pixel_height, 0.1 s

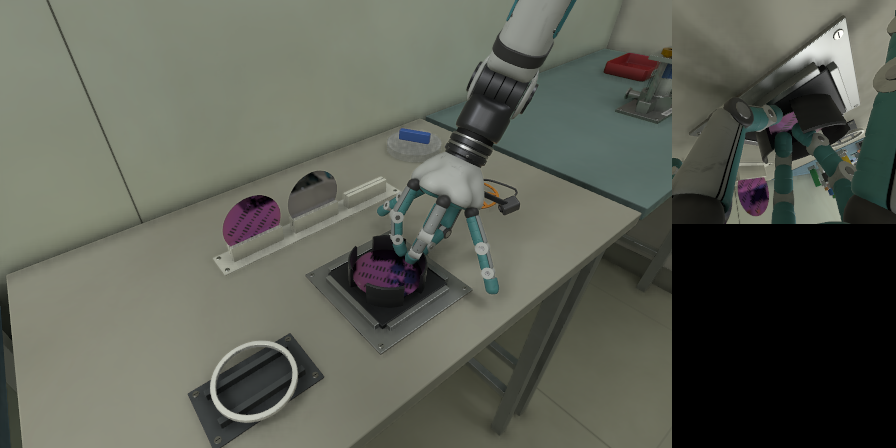R 99 403 445, -44 84 -32, -68 -54 -49, 16, tips 0 -16 146, 112 -36 130, 10 13 147, -10 13 147, -113 -37 129. Base. Camera 440, -2 62 79, 100 4 0

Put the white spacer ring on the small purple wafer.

R413247042t500500500i500500500m501500500r499500500l500500500
